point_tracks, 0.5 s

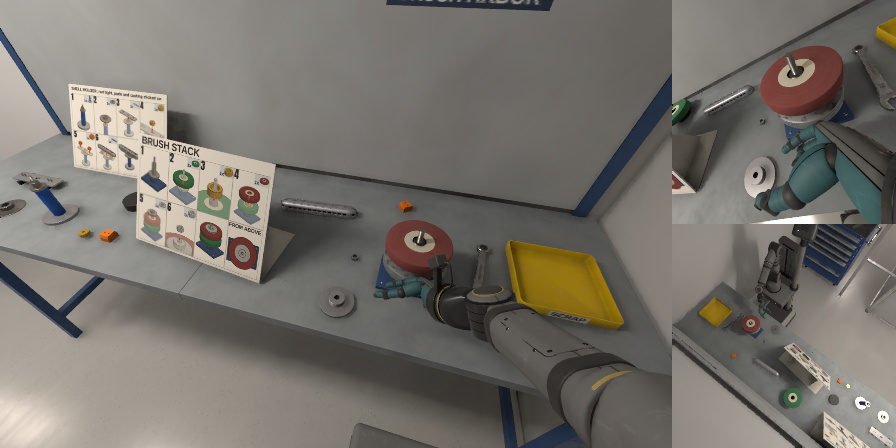R 99 130 590, -87 14 47, 46 -7 88, 38, tips 12 4 105, 13 73 105, 5 36 62. Base. Head 16 43. Camera 624, 0 -73 -68
0: (448.5, 286.0, 0.534)
1: (380.1, 292.2, 0.565)
2: (389.3, 284.6, 0.616)
3: (0.012, 0.004, 0.105)
4: (0.013, 0.073, 0.105)
5: (0.005, 0.036, 0.062)
base: (0.000, 0.000, 0.000)
head: (0.272, 0.747)

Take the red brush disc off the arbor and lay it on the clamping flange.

0: (492.1, 313.0, 0.508)
1: (421.1, 286.7, 0.562)
2: (429.0, 296.0, 0.604)
head: (0.269, 0.747)
